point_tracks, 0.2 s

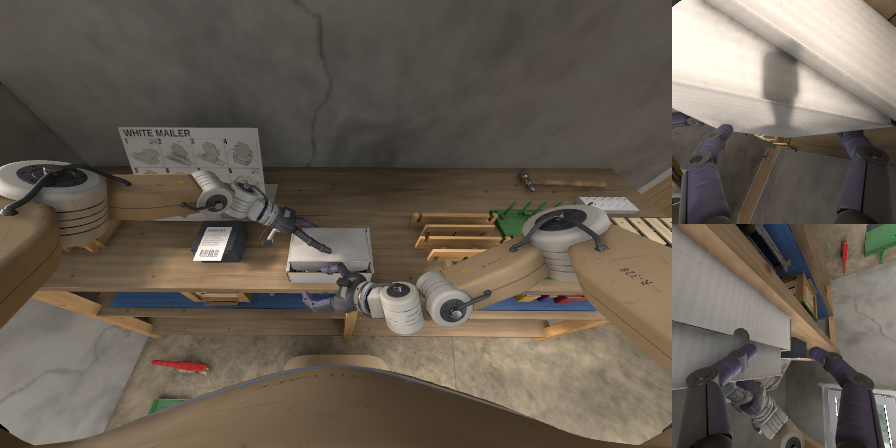R -48 147 561, -70 1 72, -53 67 -52, 62, tips 0 -41 146, 0 38 147. L -46 38 641, 77 40 50, -32 -43 85, 119, tips 0 66 146, 0 -69 146. Base. Head 0 52. Camera 620, 0 -61 -79
0: (351.6, 292.0, 0.475)
1: (324.7, 269.2, 0.582)
2: (305.9, 295.5, 0.540)
3: (0.000, -0.041, 0.146)
4: (0.000, 0.038, 0.147)
10: (281.7, 219.1, 0.581)
11: (313.0, 225.9, 0.699)
12: (325.8, 249.1, 0.582)
13: (0.000, 0.066, 0.146)
14: (0.000, -0.069, 0.146)
base: (0.000, 0.000, 0.000)
head: (-0.001, 0.909)

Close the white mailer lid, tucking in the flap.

0: (351.9, 291.3, 0.474)
1: (325.4, 267.7, 0.583)
2: (305.5, 295.6, 0.538)
3: (0.000, -0.045, 0.146)
4: (0.000, 0.038, 0.146)
10: (281.9, 220.2, 0.581)
11: (313.2, 226.9, 0.698)
12: (325.6, 250.2, 0.585)
13: (0.000, 0.064, 0.148)
14: (0.000, -0.067, 0.147)
